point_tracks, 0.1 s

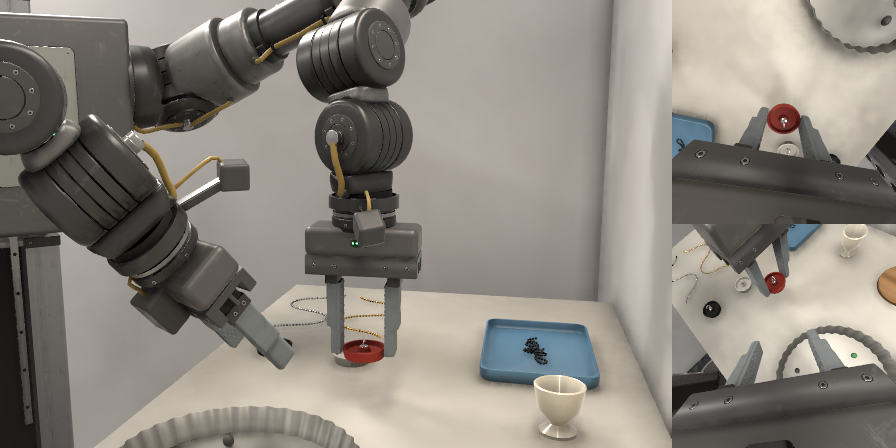R -73 105 637, 51 66 55, 65 12 -75, 64. L 29 120 729, 1 99 17, -98 -3 21, 44. Camera 298, -1 -99 -17
0: (166.5, 255.7, 0.571)
1: (228.0, 329.6, 0.669)
2: (281.0, 352.6, 0.606)
10: (363.0, 224.6, 0.709)
11: (332.6, 338.4, 0.736)
12: (393.8, 342.4, 0.723)

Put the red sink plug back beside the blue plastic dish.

0: (166.9, 255.6, 0.571)
1: (228.4, 329.7, 0.669)
2: (281.4, 352.5, 0.606)
10: (379.2, 215.6, 0.737)
11: (351.0, 325.7, 0.763)
12: (406.9, 329.1, 0.751)
